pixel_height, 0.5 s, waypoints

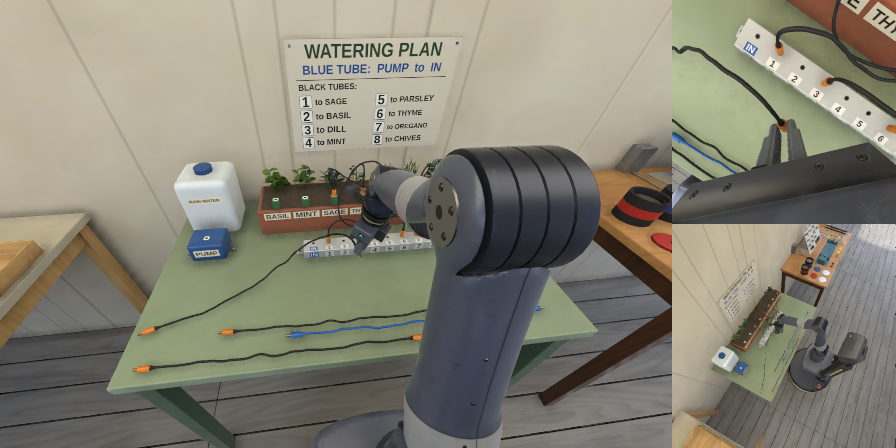R 64 516 492, -20 97 12, 54 0 84, 11. Base. Head -6 41. Camera 609, 0 66 75, 100 0 0

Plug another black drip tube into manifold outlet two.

R350237086532532537489 B500500500
